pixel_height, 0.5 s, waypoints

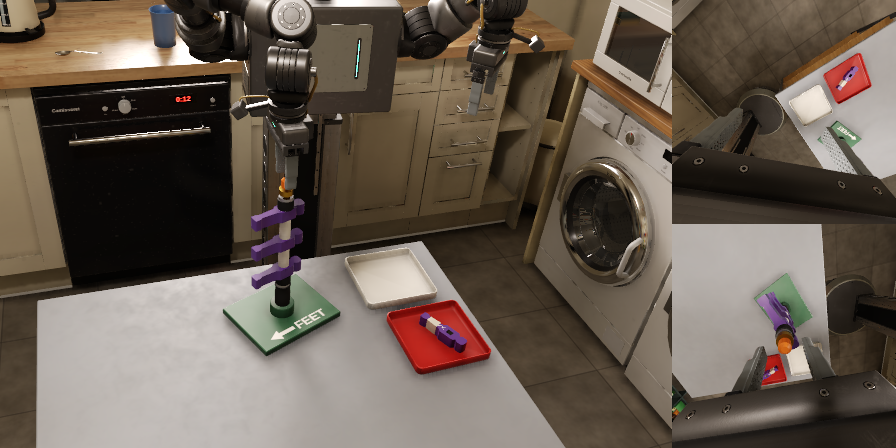R -44 690 1104, 1 100 0, -33 0 94, 50. L 352 622 1344, 0 100 0, -44 0 -90, 110. Camera 1050, 4 58 81, 100 -7 0

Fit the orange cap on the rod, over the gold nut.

R286140430500500500500 L481097428
